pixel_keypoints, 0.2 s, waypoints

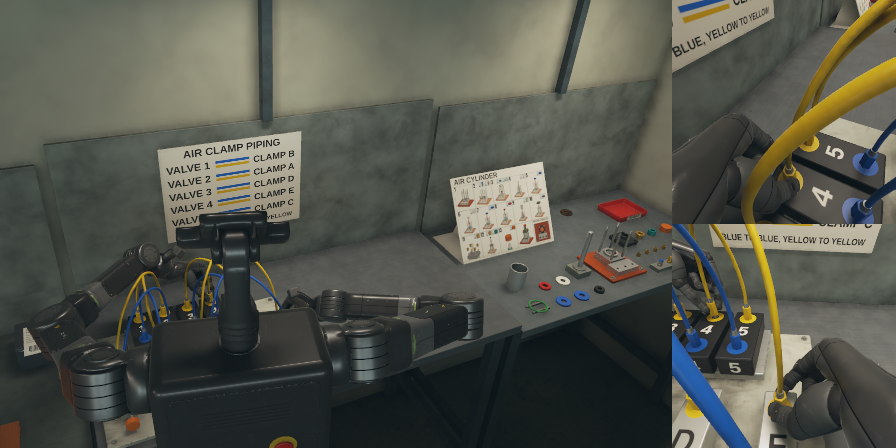R -154 268 1540, -62 70 36, -18 -57 80, 1, tips 16 36 124, 16 59 126, 7 46 62, -10 43 56, -22 42 51. L -355 197 1602, 47 84 27, -35 46 -82, 1, tips 16 -37 125, 16 -60 126, 7 -45 62, -10 -43 56, -22 -42 51. Base. Camera 1110, 5 -85 -52

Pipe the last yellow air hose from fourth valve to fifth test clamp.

R468610503443656505442651501t503533484i507468484m500500500r500500499l501499500 L349555502371610504373606499t503467483i507534482m500500499r500501500l500500500 B500500500
